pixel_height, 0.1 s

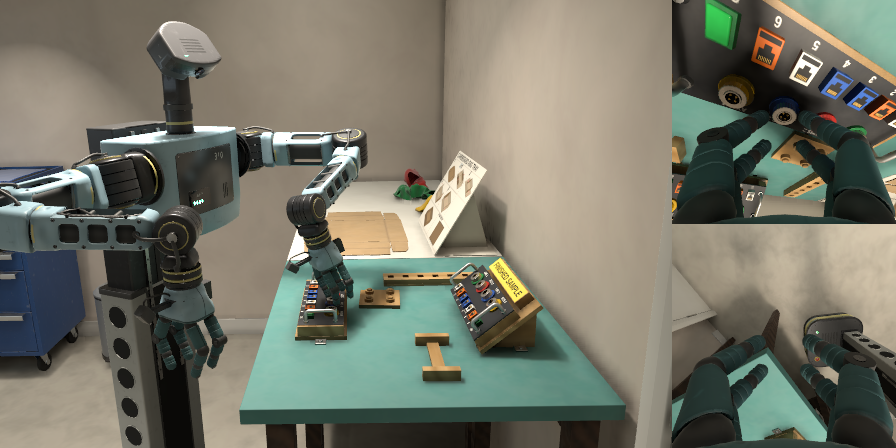R -247 450 843, 0 100 0, -85 0 53, 38, tips 18 -27 131, 19 27 131, -19 26 131, -19 -26 131. L -8 502 1250, 29 95 13, -40 0 91, 30, tips 19 23 131, 19 -23 131, -19 -22 131, -19 22 131. Base. Camera 561, -1 26 97, 100 3 0

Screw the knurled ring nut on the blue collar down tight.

R191360111500500500501i500501500m500500500r500500500 L335290060500428499501i500500500m500500500r500500500 B500500500
